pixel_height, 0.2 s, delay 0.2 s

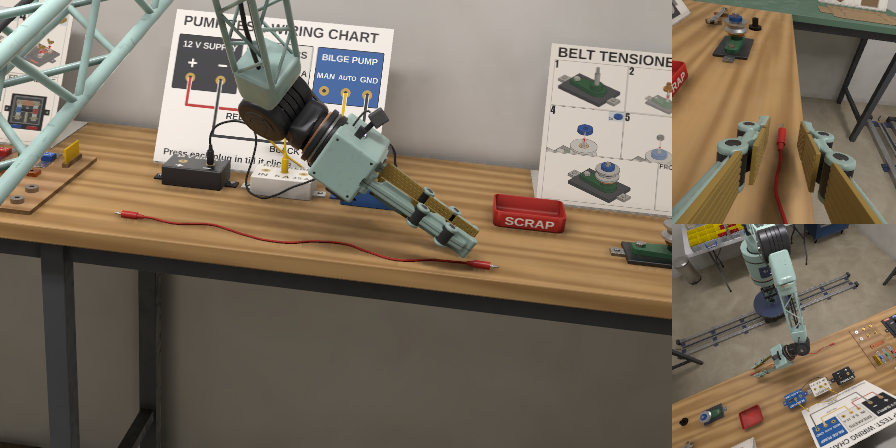R 223 536 1328, 85 50 -18, -20 0 -98, 36. Camera 586, 3 37 93, 100 -7 0

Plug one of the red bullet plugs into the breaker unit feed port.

R471249029
